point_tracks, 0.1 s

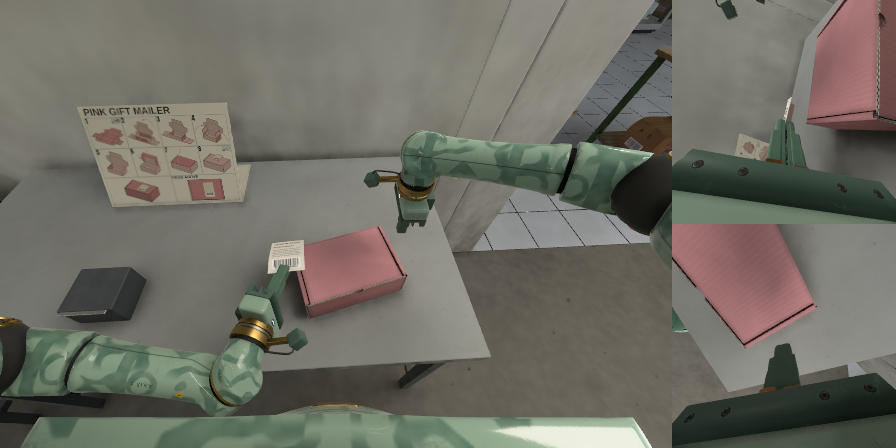R 154 8 634, 0 62 79, 1 -79 62, 0. L -108 99 557, 24 -66 71, 2 73 68, 0. Base. Head 0 52. Camera 1446, 0 -62 -79
0: (412.0, 189.6, 0.540)
1: (401.3, 229.7, 0.628)
2: (400.1, 222.9, 0.640)
10: (256.1, 325.6, 0.471)
11: (283.1, 274.3, 0.564)
12: (281.6, 268.3, 0.550)
base: (0.000, 0.000, 0.000)
head: (0.001, 0.907)

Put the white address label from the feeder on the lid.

0: (412.0, 189.5, 0.540)
1: (401.3, 229.6, 0.628)
2: (400.1, 222.9, 0.640)
10: (290.9, 318.7, 0.479)
11: (310.9, 269.3, 0.572)
12: (310.2, 263.2, 0.558)
